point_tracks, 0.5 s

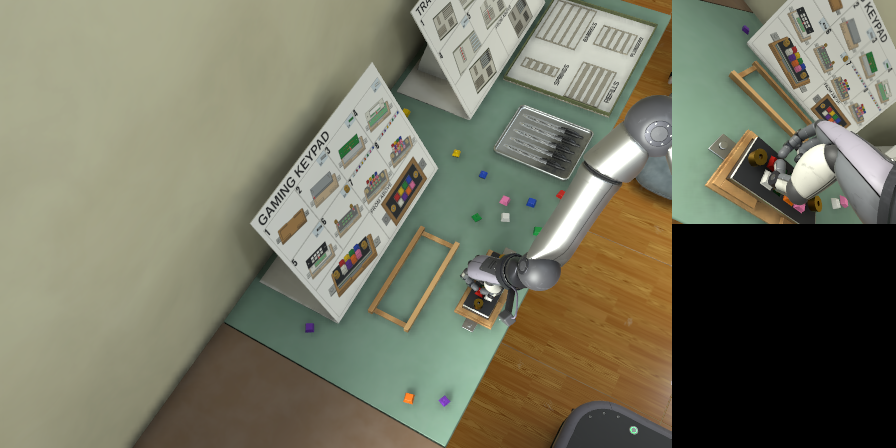R 275 128 1392, 10 52 85, -76 -51 40, 0, tips 13 30 90, 16 45 91, 5 38 52, -8 37 47. Base. Camera 1312, -10 -52 -85
0: (482.4, 259.6, 1.290)
1: (482.5, 292.2, 1.388)
2: (473.7, 286.6, 1.396)
3: (0.013, 0.030, 0.090)
4: (0.016, 0.045, 0.091)
5: (0.005, 0.038, 0.052)
6: (-0.008, 0.037, 0.047)
base: (0.000, 0.000, 0.000)

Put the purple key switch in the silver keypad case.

0: (478.7, 267.2, 1.246)
1: (481.1, 299.9, 1.344)
2: (467.7, 294.7, 1.352)
3: (0.015, 0.026, 0.091)
4: (0.015, 0.053, 0.091)
5: (0.005, 0.036, 0.061)
6: (-0.008, 0.035, 0.054)
